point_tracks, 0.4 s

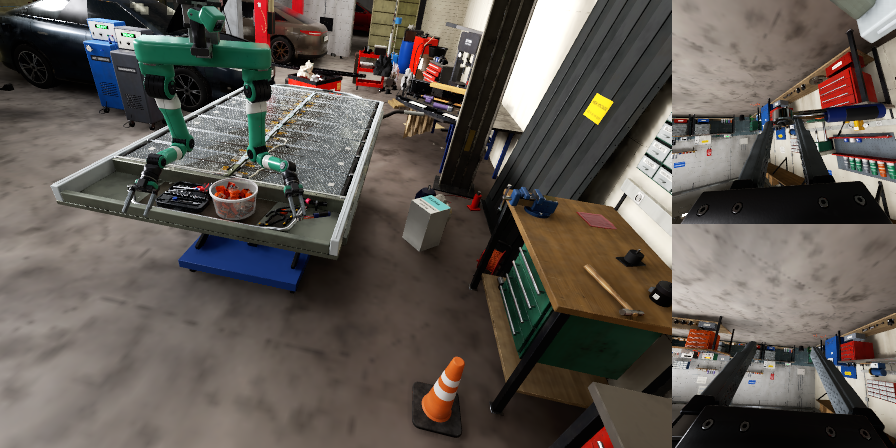R -820 -50 1402, -16 92 -37, 99 15 -6, 80. L -159 -43 1493, 26 89 -37, 93 -13 34, 31. Base. Camera 1064, 9 -82 -56
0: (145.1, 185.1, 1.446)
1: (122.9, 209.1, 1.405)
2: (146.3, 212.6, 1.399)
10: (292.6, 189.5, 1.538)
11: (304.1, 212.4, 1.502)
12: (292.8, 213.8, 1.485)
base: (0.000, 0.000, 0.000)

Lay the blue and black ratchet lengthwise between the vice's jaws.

0: (145.3, 185.1, 1.446)
1: (123.0, 209.0, 1.405)
2: (146.4, 212.6, 1.400)
10: (292.7, 189.4, 1.538)
11: (300.8, 212.7, 1.497)
12: (296.4, 213.2, 1.490)
base: (0.079, 0.102, -0.003)
